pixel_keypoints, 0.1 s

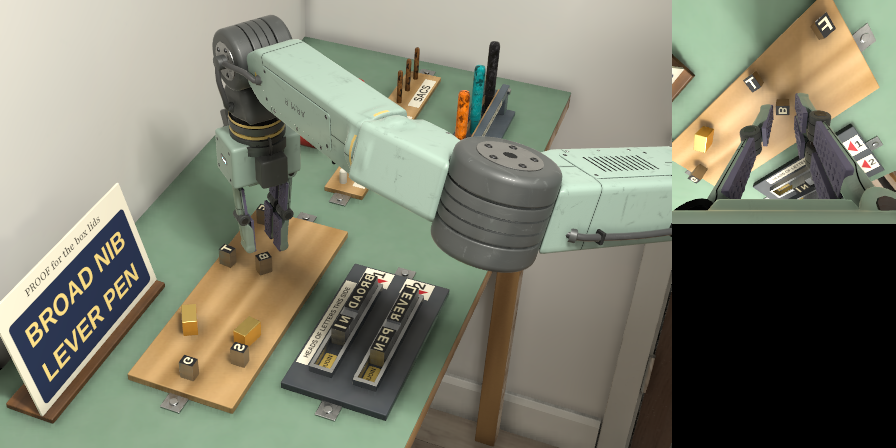R -89 11 1310, -1 79 62, 89 -28 36, 23. Base. Camera 1685, 1 -79 -62

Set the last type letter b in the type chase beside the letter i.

R421390501408519501441504501
